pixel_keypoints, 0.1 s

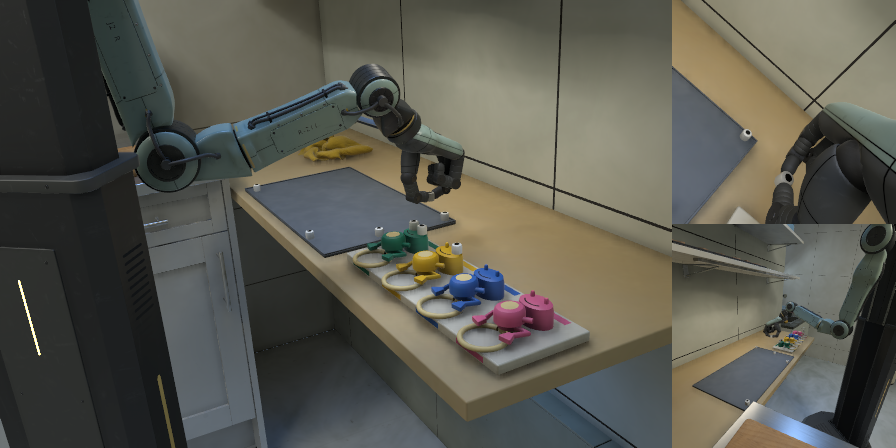R 178 -41 1218, 10 92 37, 84 -28 46, 3, tips 22 40 128, 24 70 130, 8 54 75, -13 51 68. Base. Camera 493, -8 -93 -36

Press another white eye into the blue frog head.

R601382457601482459609479457t501508497i501493497m500500500r500500500 B500500500
